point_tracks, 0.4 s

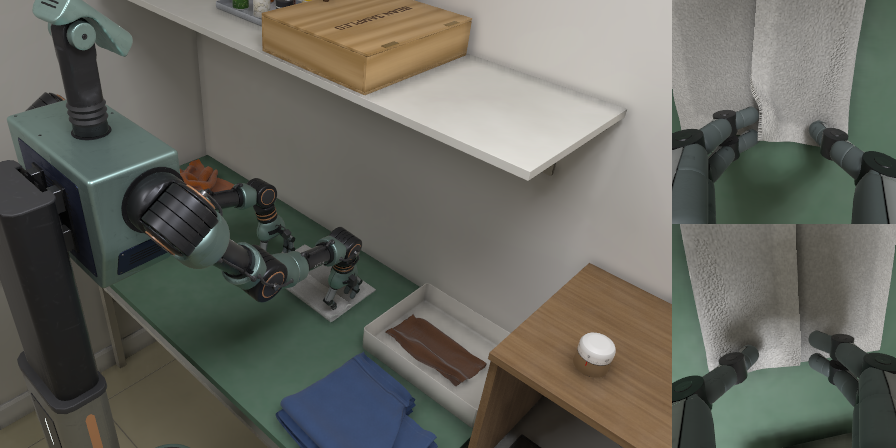R 16 207 1797, -2 66 75, 70 -52 48, 45, tips 0 -32 145, 12 30 147, -12 30 147. L -171 101 1931, 16 80 57, -70 50 -50, 45, tips 0 32 146, 12 -31 147, -12 -30 147. Base. Camera 1243, 4 -81 -58
0: (341.9, 271.2, 1.708)
1: (332.6, 304.2, 1.782)
2: (349.0, 290.7, 1.813)
3: (0.000, -0.032, 0.145)
4: (0.012, 0.030, 0.147)
5: (-0.012, 0.030, 0.147)
10: (268.8, 224.7, 1.862)
11: (269.6, 262.6, 1.915)
12: (285.8, 251.1, 1.947)
13: (0.000, 0.032, 0.146)
14: (0.012, -0.031, 0.147)
15: (-0.012, -0.030, 0.147)
base: (0.000, 0.000, 0.000)

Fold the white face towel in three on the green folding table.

0: (343.0, 269.0, 1.706)
1: (333.7, 302.1, 1.780)
2: (350.1, 288.6, 1.812)
3: (0.000, -0.033, 0.145)
5: (-0.012, 0.031, 0.147)
10: (270.1, 222.5, 1.862)
11: (270.9, 260.4, 1.915)
12: (287.1, 248.9, 1.947)
13: (0.000, 0.032, 0.145)
14: (0.012, -0.031, 0.146)
15: (-0.012, -0.031, 0.147)
